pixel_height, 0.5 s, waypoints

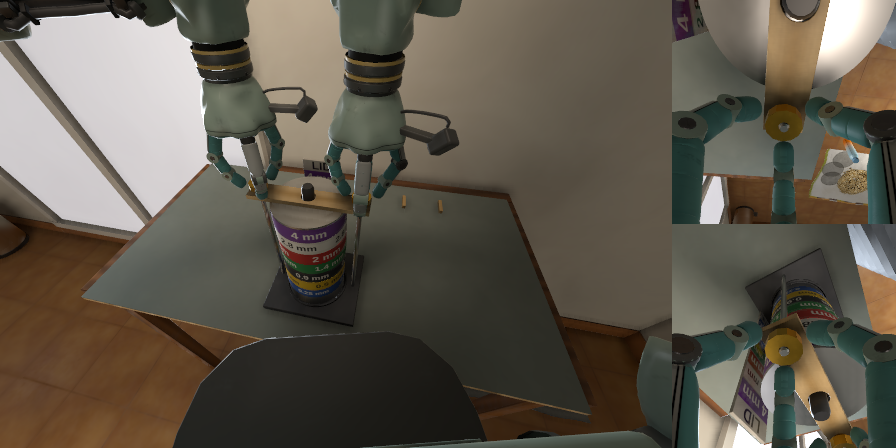R 38 240 284, 0 100 0, -93 0 -38, 40, tips 0 -28 146, 25 14 146, -24 14 146. L -126 239 318, -1 100 -1, 41 0 -91, 39, tips 0 27 147, 24 -14 147, -24 -14 147. Base. Head -3 47. Camera 536, 0 73 68, 100 0 0

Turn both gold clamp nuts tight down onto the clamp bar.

R365172337500499500501t500500500i500500500m500500500 L245155341500499500499t500500499i500500500m501499499 B500500500 E499500
